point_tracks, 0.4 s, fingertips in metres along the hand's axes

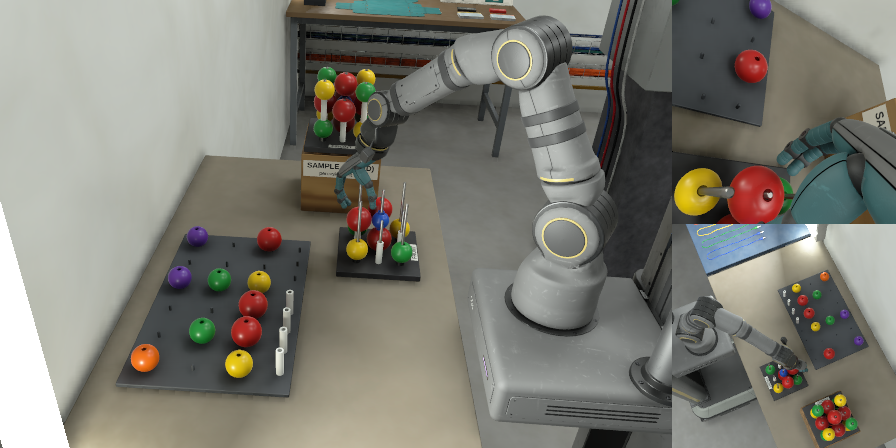R 45 -42 1247, 20 91 35, -77 -7 64, 56, tips 12 4 104, 18 73 105, 3 73 105. Base. Camera 747, 4 -85 -53
0: (345.5, 145.4, 1.205)
1: (372.3, 203.2, 1.223)
2: (342.6, 201.3, 1.271)
3 thumb: (0.012, 0.004, 0.104)
4 index: (0.018, 0.073, 0.105)
5 middle: (0.003, 0.073, 0.105)
base: (0.000, 0.000, 0.000)

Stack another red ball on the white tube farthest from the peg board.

0: (337.7, 110.3, 1.164)
1: (366.0, 170.7, 1.186)
2: (331.9, 169.5, 1.232)
3 thumb: (0.013, 0.002, 0.104)
4 index: (0.018, 0.076, 0.105)
5 middle: (0.003, 0.076, 0.105)
